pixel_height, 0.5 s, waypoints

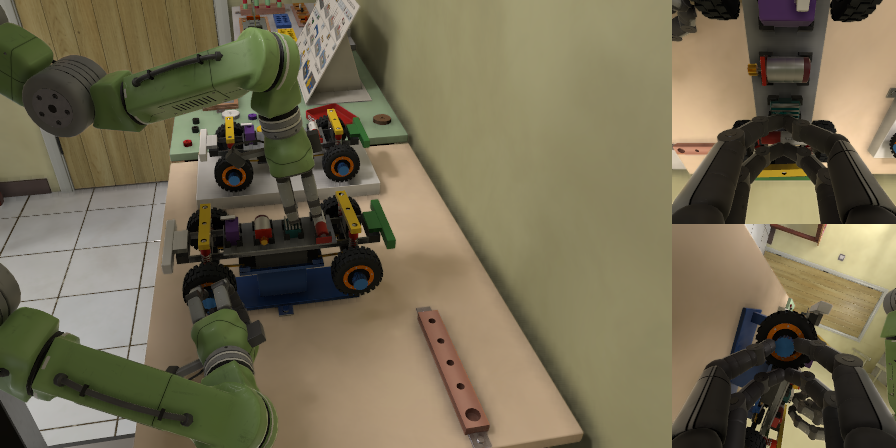R -173 572 610, -25 16 96, -38 -92 6, 17, tips 18 -16 146, 18 17 146, -18 6 142, -18 -6 142. L -52 505 743, 17 98 4, -16 -1 99, 0, tips 18 3 145, 18 -6 145, -18 -5 145, -18 4 146. Base. Camera 670, 0 58 81, 100 0 0

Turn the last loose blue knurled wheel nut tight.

R221307082470512604485t500513495i500480492m500492496r500508497 L302216153500500500500t500470480i500542468m500540468r500460467 B500500500
